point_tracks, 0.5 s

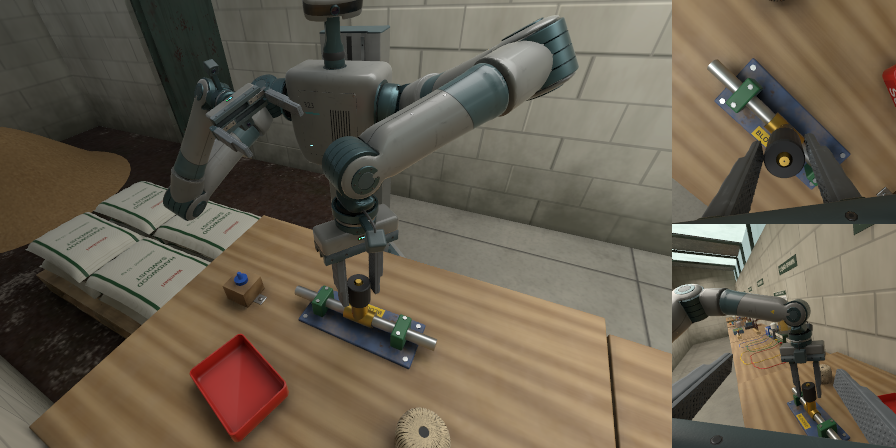R -130 -192 673, 67 48 -56, -70 67 -25, 128. L 43 125 614, 8 78 62, -91 31 -28, 53. Base. Camera 584, -7 -78 -62
0: (240.9, 111.2, 0.741)
1: (297.4, 107.3, 0.692)
2: (243.0, 150.8, 0.654)
10: (355.8, 242.4, 0.539)
11: (340.3, 297.9, 0.603)
12: (375.4, 283.5, 0.624)
base: (0.000, 0.000, 0.000)

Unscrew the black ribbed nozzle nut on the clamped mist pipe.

0: (240.9, 111.2, 0.741)
1: (297.4, 107.4, 0.692)
2: (243.0, 150.9, 0.654)
10: (356.3, 242.6, 0.539)
11: (344.6, 280.4, 0.635)
12: (372.9, 301.9, 0.591)
